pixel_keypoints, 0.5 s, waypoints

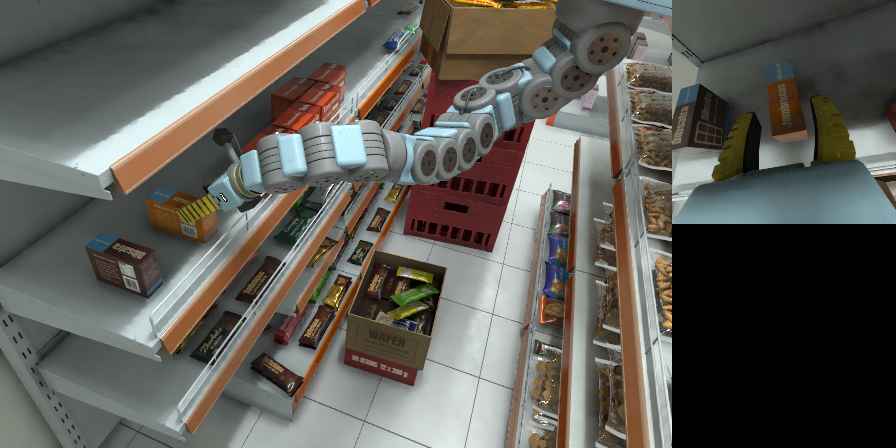R -259 -40 915, -77 25 58, 37 -57 73, 65. Base. Camera 1411, 4 -77 -63

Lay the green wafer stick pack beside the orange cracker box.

R469462460405497460428461457 B500500500
